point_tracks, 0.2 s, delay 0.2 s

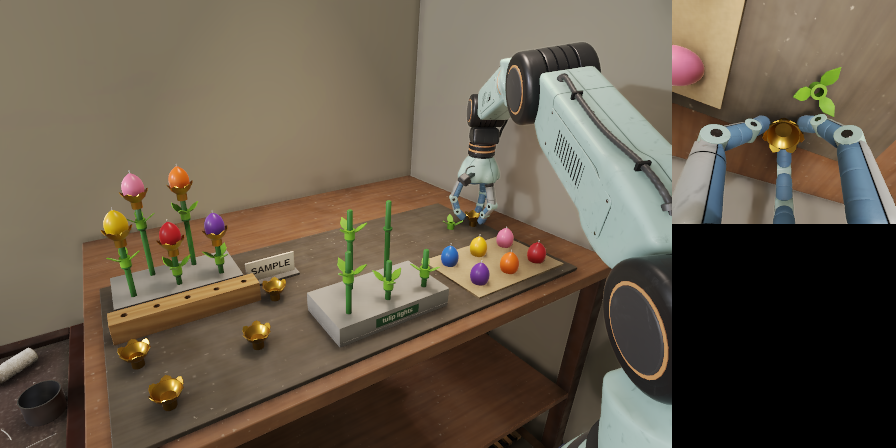R 341 -24 1042, 2 91 41, -39 -37 84, 37, tips 0 -27 147, 23 13 147, -23 13 146. Base. Camera 452, -2 -91 -41
0: (478.6, 166.5, 0.993)
1: (480.8, 217.5, 1.018)
2: (465.4, 209.5, 1.066)
3: (0.000, -0.027, 0.147)
4: (0.023, 0.013, 0.147)
5: (-0.023, 0.013, 0.146)
base: (0.000, 0.000, 0.000)

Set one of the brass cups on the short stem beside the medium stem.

0: (478.7, 165.8, 0.992)
1: (478.1, 215.4, 1.026)
2: (468.0, 210.2, 1.057)
3: (0.000, -0.018, 0.143)
4: (0.012, 0.007, 0.142)
5: (-0.011, 0.007, 0.142)
